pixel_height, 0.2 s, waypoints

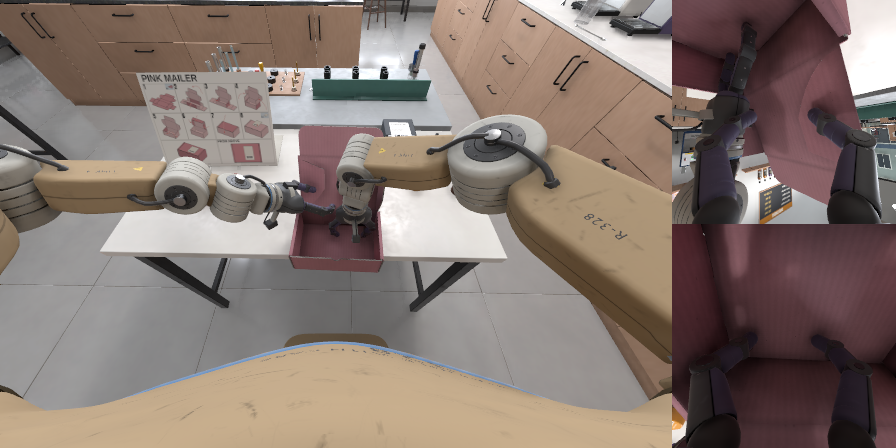R 45 576 352, -1 100 9, -100 -1 2, 63, tips 0 -39 146, 0 40 146. L -40 446 383, 60 61 52, -66 0 75, 60, tips 0 36 146, 0 -40 146. Base. Head 0 56. Camera 595, 0 83 56, 100 0 0

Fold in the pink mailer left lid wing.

R350235011500499499506t500500501i500505502 L320196149500500500504t500506500i500500500 B500500500 E500500
